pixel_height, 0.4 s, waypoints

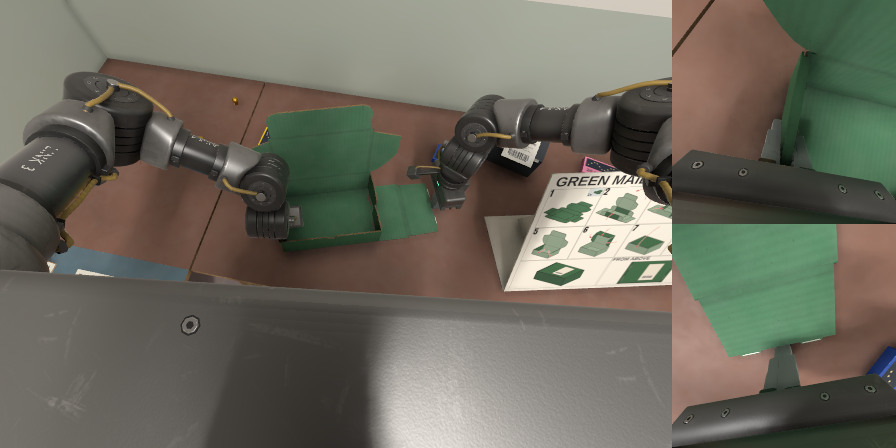R 256 731 384, 1 100 0, -12 0 99, 0. L -135 718 338, -5 90 43, 99 0 12, 9. Base. Camera 743, 0 91 41, 100 0 0

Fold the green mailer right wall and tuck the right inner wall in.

R433201021499500501500 L280219014505501501499 B500500500
